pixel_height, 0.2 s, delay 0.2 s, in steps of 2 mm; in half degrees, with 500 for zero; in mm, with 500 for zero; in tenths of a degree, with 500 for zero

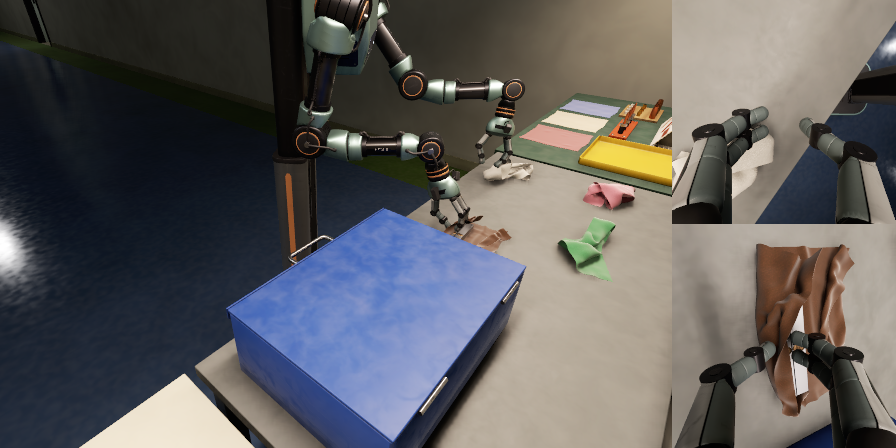R 332 594 939, 36 92 -15, 68 -37 -63, 16, tips 0 -18 145, 12 15 147, -12 16 146. L 532 541 1261, -17 96 -23, -98 -14 17, 34, tips 0 26 145, 12 -25 147, -12 -25 147. Base. Camera 1458, 0 54 84, 100 0 0

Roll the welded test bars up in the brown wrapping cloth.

R452223432500500500487t500506500i500492500m500492500 L489160459500500500501t500500500i500499500m500500500 B500500500
